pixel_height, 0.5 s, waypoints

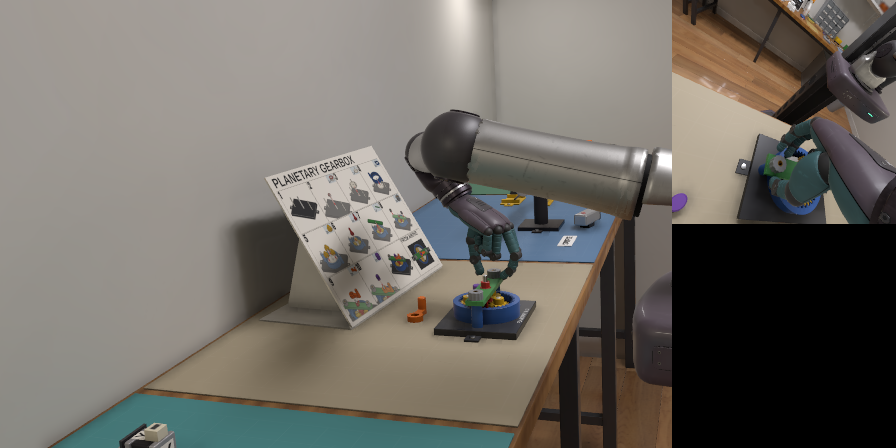R 246 392 1438, 0 100 0, 79 0 -62, 36, tips 14 21 124, 24 73 125, 7 72 126, -10 41 61, -22 40 55. Camera 467, -2 20 98, 100 8 0

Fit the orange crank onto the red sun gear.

R476254104500492500499t500500500i500499500m500500500r500498505l501499504
